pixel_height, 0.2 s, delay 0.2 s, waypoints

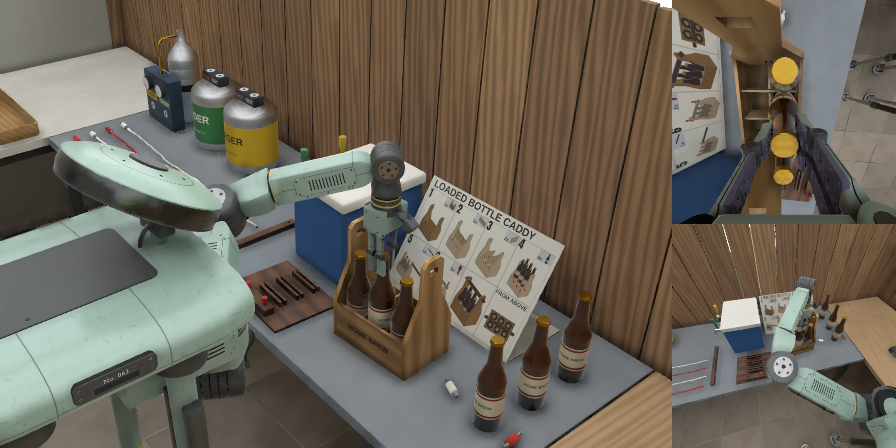R 107 1012 1478, 0 100 0, -73 0 -69, 28. Base. Camera 1261, 0 53 85, 100 0 0

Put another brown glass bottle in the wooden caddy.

R382271222500502500473 B499500500
